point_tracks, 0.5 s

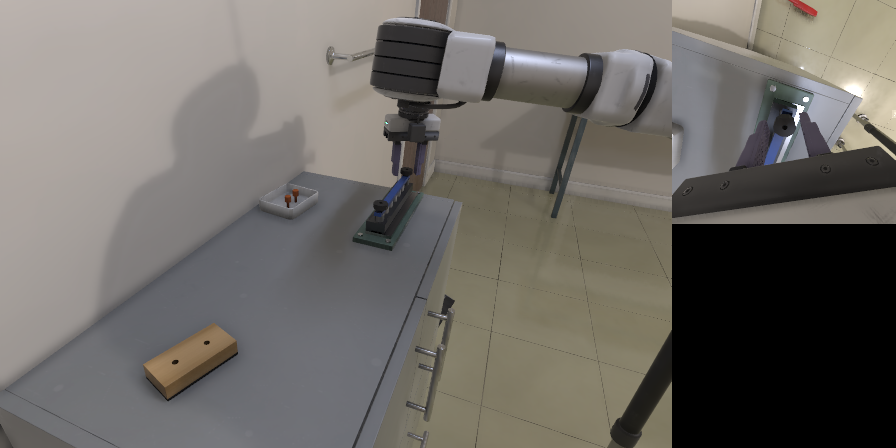R 160 -124 954, -3 88 48, 99 -4 15, 41. Base. Camera 419, 3 -88 -48
0: (411.9, 115.4, 0.897)
1: (392.4, 168.7, 0.950)
2: (418.3, 168.0, 0.959)
base: (0.000, 0.000, 0.000)

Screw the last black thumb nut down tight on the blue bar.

0: (413.0, 108.7, 0.890)
1: (388.0, 162.7, 0.942)
2: (424.6, 162.0, 0.954)
